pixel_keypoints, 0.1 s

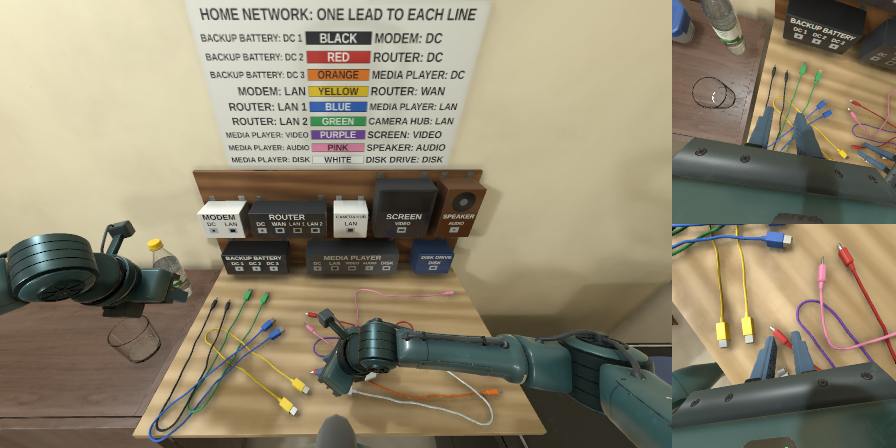R -24 318 523, -44 58 69, 47 -50 73, 22. L -319 141 453, -1 44 90, 100 -1 1, 30. Base. Head 0 34. Camera 587, 0 -83 -56

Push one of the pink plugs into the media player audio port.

R509671493480701500490676498 L285587499
